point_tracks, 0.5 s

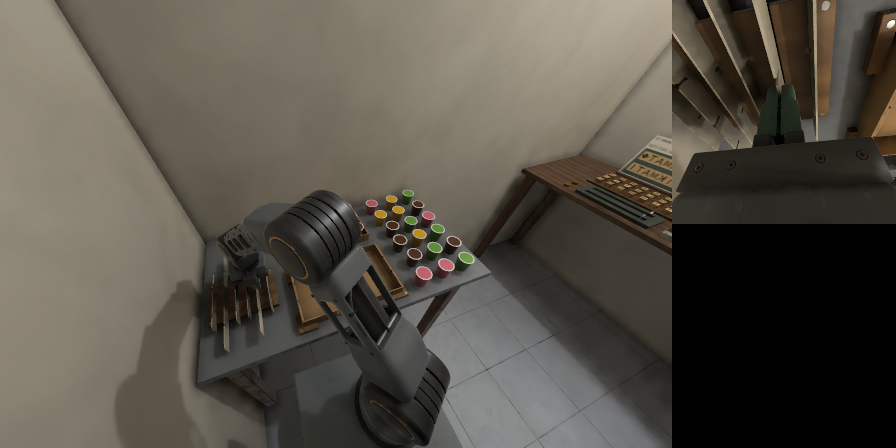R -246 179 686, 0 72 70, 94 -23 25, 1. Camera 662, 0 -72 -70
0: (243.6, 257.6, 0.602)
1: (251.0, 282.5, 0.683)
2: (258.1, 280.5, 0.688)

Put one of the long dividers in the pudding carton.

0: (255.6, 242.0, 0.572)
1: (262.1, 269.1, 0.655)
2: (269.1, 268.6, 0.657)
